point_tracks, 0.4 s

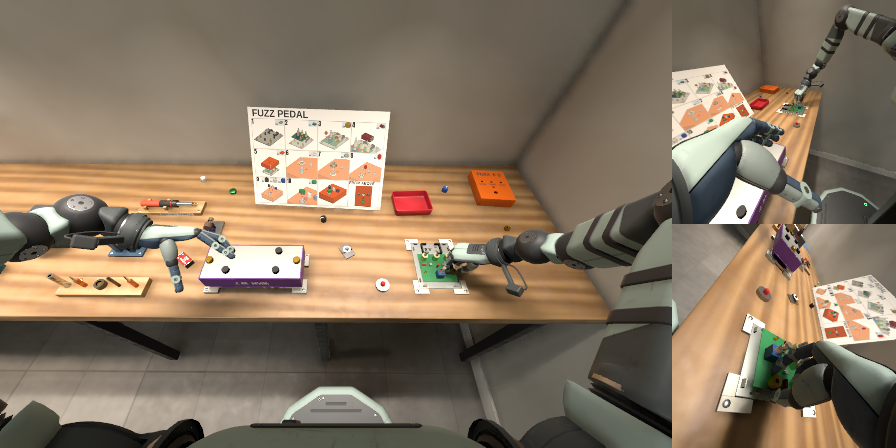R 316 124 682, 0 61 79, -87 -40 31, 6, tips 4 27 105, 23 52 106, 6 38 59, -8 35 52. L -239 84 468, 51 84 17, -74 53 -41, 81, tips 13 10 103, 18 -89 104, 3 -89 105, -11 -90 102. Base. Head 0 52. Camera 644, 0 -62 -79
0: (472.8, 245.0, 0.587)
1: (458.6, 271.6, 0.678)
2: (448.7, 267.2, 0.686)
3: (0.004, 0.027, 0.105)
4: (0.023, 0.052, 0.106)
5: (0.006, 0.038, 0.059)
6: (-0.008, 0.035, 0.052)
10: (163.7, 212.9, 0.447)
11: (177.1, 286.1, 0.448)
12: (229.6, 252.9, 0.488)
13: (0.013, 0.010, 0.103)
14: (0.018, -0.089, 0.104)
15: (0.003, -0.089, 0.105)
16: (-0.011, -0.090, 0.102)
base: (0.000, 0.000, 0.000)
head: (0.000, 0.900)

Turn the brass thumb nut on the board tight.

0: (472.5, 245.2, 0.587)
1: (457.2, 271.3, 0.679)
2: (449.6, 267.9, 0.685)
3: (0.008, 0.038, 0.103)
4: (0.019, 0.042, 0.103)
10: (163.6, 213.0, 0.447)
11: (177.1, 286.2, 0.448)
12: (229.5, 253.0, 0.488)
head: (-0.002, 0.899)
